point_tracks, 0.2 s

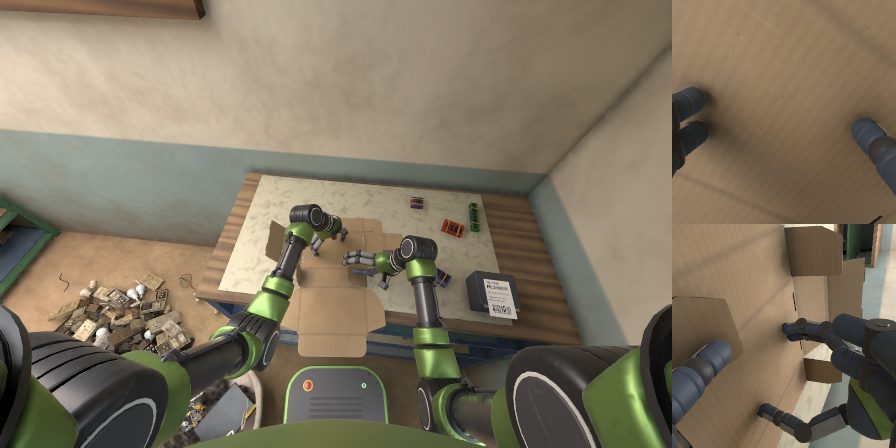R 52 135 841, -88 11 45, -43 -57 -70, 64, tips 0 -43 146, 12 38 146, -12 38 146. L -23 77 950, -1 55 83, 89 -38 26, 91, tips 0 53 145, 12 -56 146, -12 -56 146. Base. Head 0 56. Camera 1718, 0 -56 -83
0: (387.1, 263.0, 0.787)
1: (356.0, 270.3, 0.871)
2: (345.9, 258.5, 0.812)
3: (0.000, -0.043, 0.146)
4: (0.012, 0.038, 0.146)
5: (-0.012, 0.038, 0.146)
10: (328.1, 226.1, 0.850)
11: (342.1, 237.9, 0.964)
12: (314.9, 250.1, 0.936)
13: (0.000, 0.053, 0.145)
14: (0.012, -0.056, 0.146)
15: (-0.012, -0.056, 0.146)
base: (0.000, 0.000, 0.000)
head: (0.000, 0.979)

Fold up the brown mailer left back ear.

0: (381.5, 266.5, 0.809)
1: (351.8, 273.4, 0.894)
2: (341.4, 261.8, 0.833)
3: (0.000, -0.046, 0.146)
4: (0.012, 0.037, 0.147)
5: (-0.012, 0.038, 0.147)
10: (327.6, 228.6, 0.859)
11: (341.5, 240.0, 0.973)
12: (315.0, 252.2, 0.945)
13: (0.000, 0.054, 0.146)
14: (0.012, -0.053, 0.147)
15: (-0.012, -0.053, 0.147)
head: (0.002, 0.978)
